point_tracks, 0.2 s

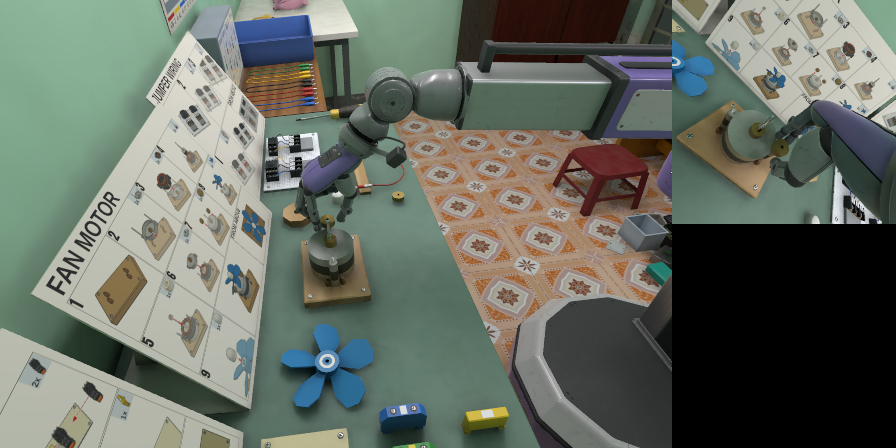R -14 -9 703, 7 75 66, -98 19 -11, 28, tips 14 26 121, 24 69 124, 6 69 122, -8 29 72, -16 31 62. Base. Camera 538, -7 -76 -65
0: (320.8, 158.9, 0.624)
1: (340.8, 215.2, 0.706)
2: (313.5, 220.3, 0.701)
3: (0.014, 0.026, 0.121)
4: (0.024, 0.069, 0.124)
5: (0.006, 0.069, 0.122)
6: (-0.008, 0.029, 0.072)
7: (-0.016, 0.031, 0.062)
base: (0.000, 0.000, 0.000)

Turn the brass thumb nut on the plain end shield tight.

0: (320.5, 157.9, 0.627)
1: (336.8, 211.5, 0.715)
2: (316.4, 223.3, 0.694)
3: (0.015, 0.028, 0.121)
4: (0.023, 0.063, 0.123)
5: (0.006, 0.068, 0.122)
6: (-0.008, 0.031, 0.078)
7: (-0.017, 0.033, 0.071)
